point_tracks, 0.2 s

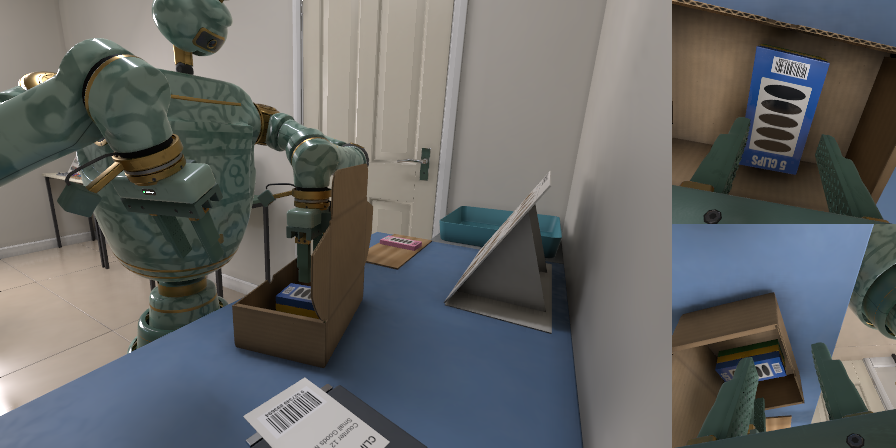R -188 34 449, 13 79 59, -94 -9 32, 44. L -45 85 616, -2 97 23, 34 -21 92, 53. Base. Camera 328, 2 -97 -24
0: (157.7, 169.9, 0.377)
1: (216.5, 250.9, 0.438)
2: (178.4, 245.7, 0.459)
10: (311.0, 205.3, 0.588)
11: (318.6, 262.1, 0.650)
12: (302.7, 275.5, 0.582)
base: (0.000, 0.000, 0.000)

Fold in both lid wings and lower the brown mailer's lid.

0: (156.4, 168.7, 0.378)
1: (214.4, 249.7, 0.440)
2: (176.3, 244.2, 0.460)
10: (310.7, 190.2, 0.607)
11: (318.1, 248.5, 0.660)
12: (302.0, 256.8, 0.606)
